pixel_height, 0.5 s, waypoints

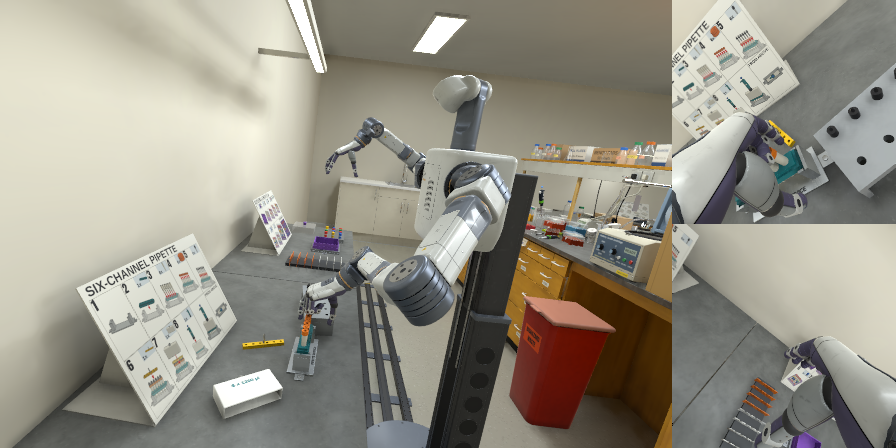R 37 102 1437, 0 100 0, -100 0 -2, 96, tips 15 -12 123, 21 106 124, 4 106 125, -13 107 122, -28 104 102. L -2 479 899, -8 100 0, 100 8 -3, 47, tips 15 -5 124, 15 -89 126, 6 -43 75, -10 -41 66, -22 -39 60. Base. Camera 565, 3 22 98, 99 -12 0

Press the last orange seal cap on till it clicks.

R341172462500500500500 L313324064500500500501t500500500i500499500m500500500r500500500l500500500 B500500500
